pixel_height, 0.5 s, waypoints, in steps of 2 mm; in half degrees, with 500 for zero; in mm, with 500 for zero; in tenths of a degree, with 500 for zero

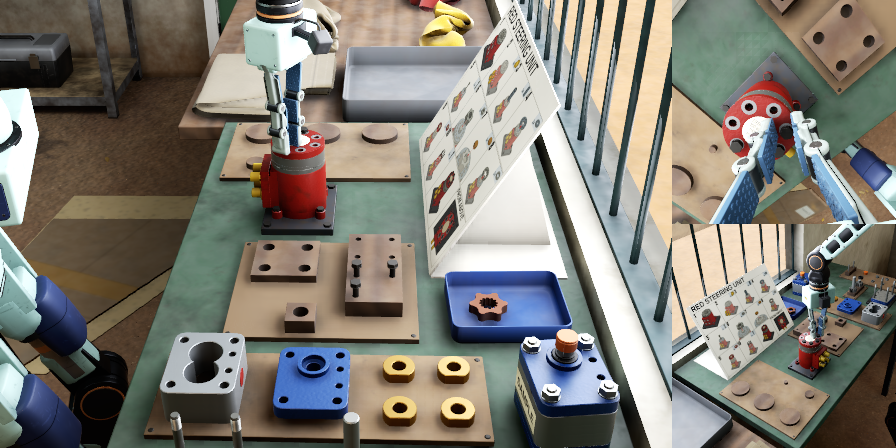R -85 559 1131, 0 100 1, -52 0 -85, 19. Base. Camera 1527, -1 53 85, 100 2 0

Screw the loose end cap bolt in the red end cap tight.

R285135484500513500489 B500500500
